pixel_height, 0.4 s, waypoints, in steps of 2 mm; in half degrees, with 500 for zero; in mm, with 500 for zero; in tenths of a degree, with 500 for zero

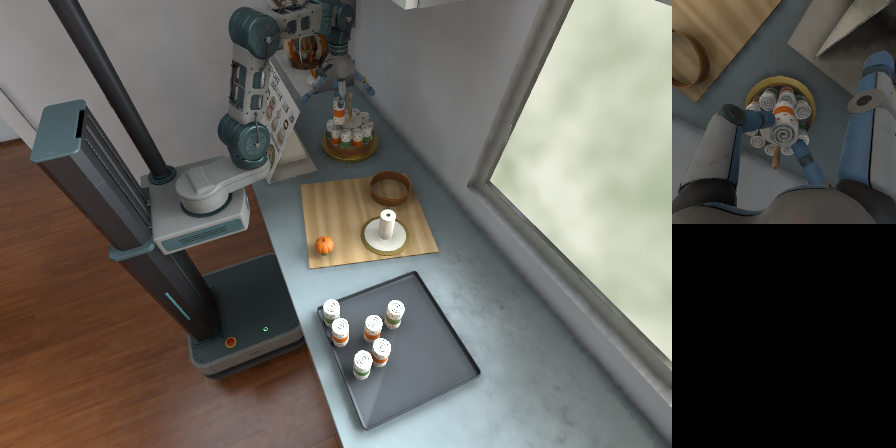R -1 633 1071, 0 100 -1, -19 1 98, 38, tips 0 -29 157, 120 0 141, 0 29 158, -118 0 143. Base. Camera 1683, -1 78 63, 100 2 0

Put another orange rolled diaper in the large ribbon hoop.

R331090518501488500486t500501500i500500500m500497499r500500500 B500500500
